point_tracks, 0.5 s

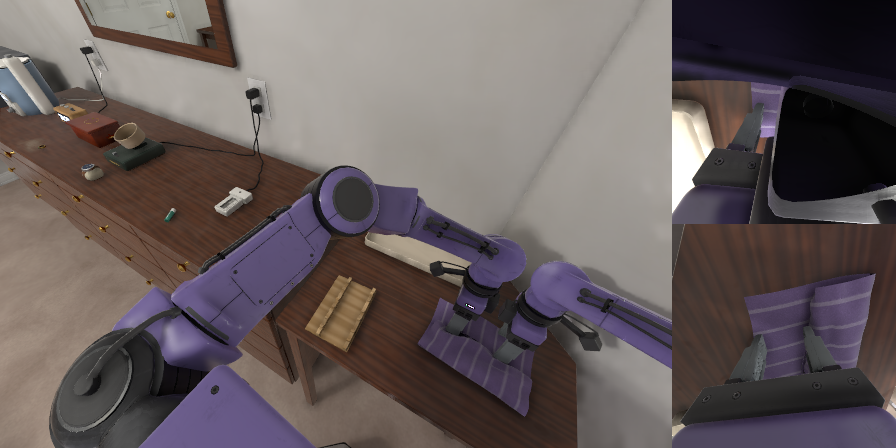R 371 264 605, -6 77 64, -54 51 -67, 53. L 285 221 647, -7 77 64, -55 51 -67, 56. Base. Camera 631, 0 -71 -71
0: (532.3, 312.4, 0.529)
1: (506.1, 330.4, 0.630)
2: (501.8, 357.0, 0.581)
10: (476.6, 285.4, 0.571)
11: (452.1, 329.5, 0.622)
12: (460.3, 305.8, 0.673)
base: (0.000, 0.000, 0.000)

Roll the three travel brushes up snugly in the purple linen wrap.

0: (530.2, 321.1, 0.520)
1: (505.4, 332.9, 0.629)
2: (499.0, 367.5, 0.571)
10: (473.6, 293.0, 0.562)
11: (448.3, 338.2, 0.614)
12: (459.2, 307.7, 0.672)
